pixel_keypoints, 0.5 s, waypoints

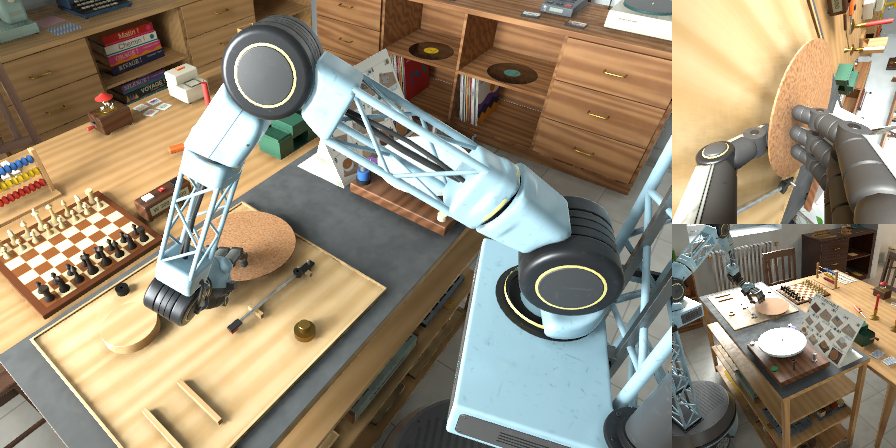R -255 113 1126, 13 -7 99, 9 -99 -8, 18, tips 0 -23 176, 30 18 178, 0 18 178, -30 21 178. Base. Camera 1709, -1 -74 -67

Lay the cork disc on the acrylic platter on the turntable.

R374583500393578500394561500t500502501i500491500m500495500r500493501
